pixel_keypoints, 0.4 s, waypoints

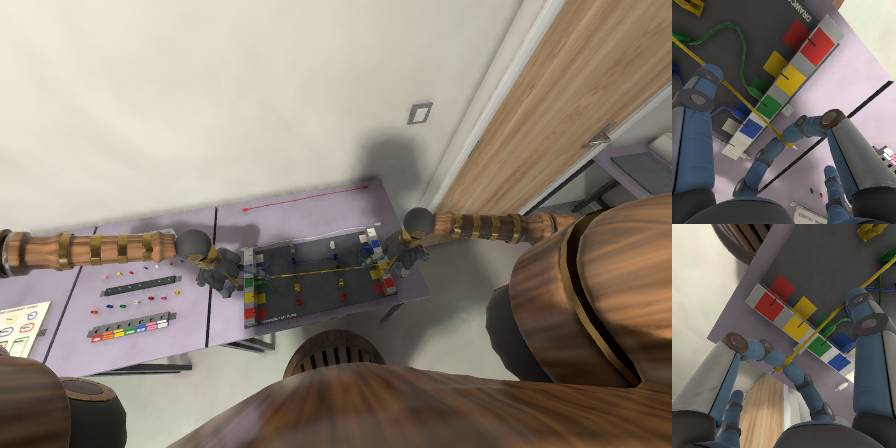R 222 143 863, 0 52 85, -11 -85 52, 3, tips 0 -11 160, 116 0 177, 0 12 161, -116 0 176. L -363 202 827, 0 52 85, 11 85 -52, 3, tips 0 11 161, 116 0 177, 0 -12 161, -116 0 177. Base. Camera 1754, 0 -53 -85

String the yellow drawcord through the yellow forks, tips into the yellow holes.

R565552513558573515557569508t500518485i500500500m500473474r500500500 L389582514403601515403595508t500481484i500500500m499529472r499500500 B500500500
